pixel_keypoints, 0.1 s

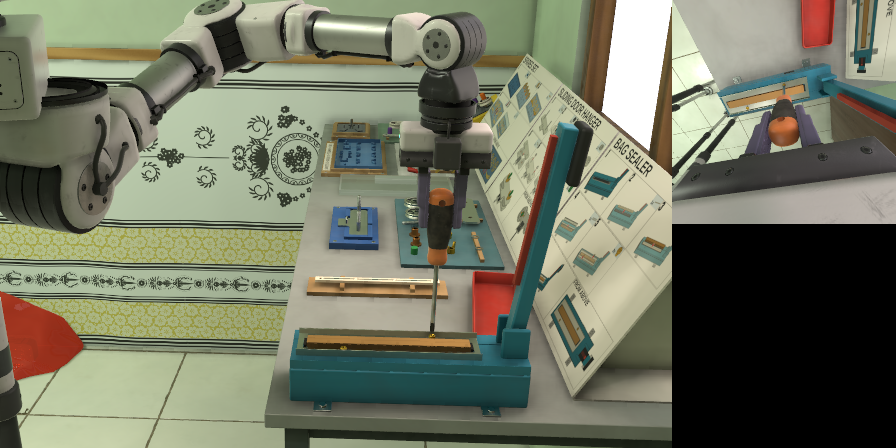R 134 -9 1038, -2 93 36, 100 3 -3, 31. Base. Camera 1423, 1 -93 -36

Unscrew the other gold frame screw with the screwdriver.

R609353500588484509618493490 B500500500
